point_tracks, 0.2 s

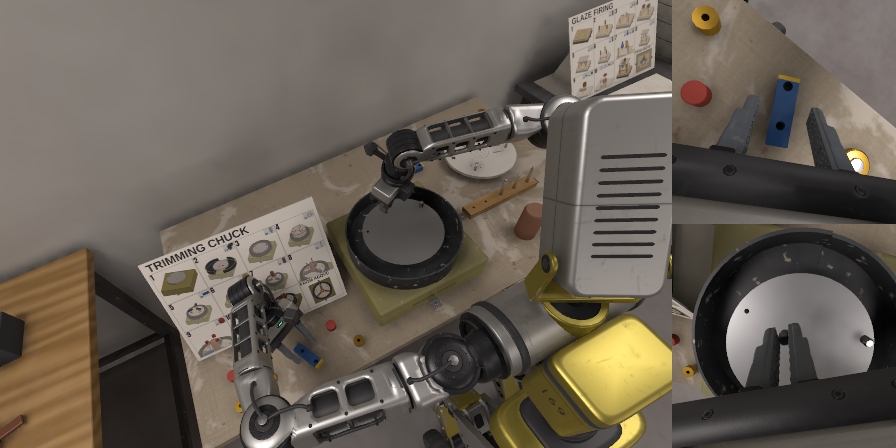R 124 -47 870, -4 48 88, 62 -68 40, 11. L -80 302 847, 56 73 40, -59 69 -42, 48. Base. Camera 895, -12 -58 -80
0: (394.5, 175.1, 0.765)
1: (381.7, 208.1, 0.864)
2: (388.6, 200.0, 0.876)
10: (270.5, 317.1, 0.799)
11: (292.9, 359.8, 0.833)
12: (310.7, 336.2, 0.861)
base: (0.000, 0.000, 0.000)

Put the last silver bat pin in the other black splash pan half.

0: (377.6, 183.6, 0.763)
1: (367.6, 214.1, 0.864)
2: (372.3, 208.7, 0.872)
10: (270.4, 317.0, 0.799)
11: (292.9, 359.7, 0.833)
12: (310.7, 336.1, 0.861)
